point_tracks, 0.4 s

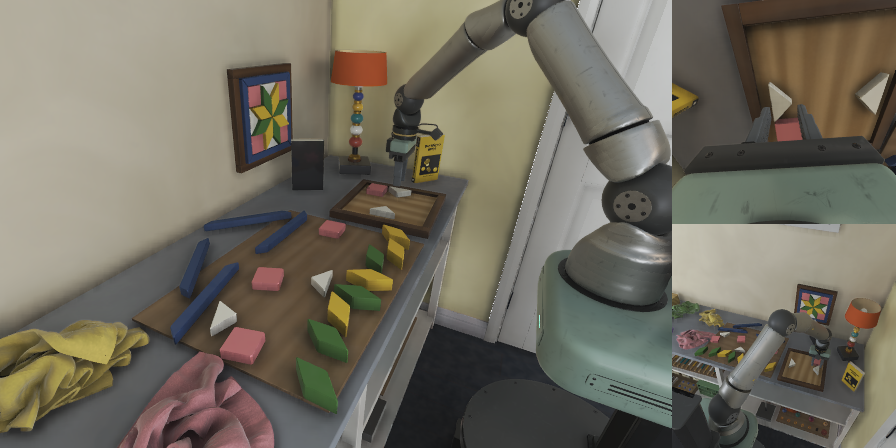R 183 -130 1092, -4 89 46, -40 41 -82, 38. Base. Camera 446, 3 -89 -46
0: (403.3, 136.9, 1.036)
1: (400.9, 175.0, 1.115)
2: (395.6, 181.3, 1.068)
base: (0.000, 0.000, 0.000)

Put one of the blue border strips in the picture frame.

0: (393.4, 113.4, 0.968)
1: (392.1, 156.1, 1.046)
2: (383.8, 161.2, 1.000)
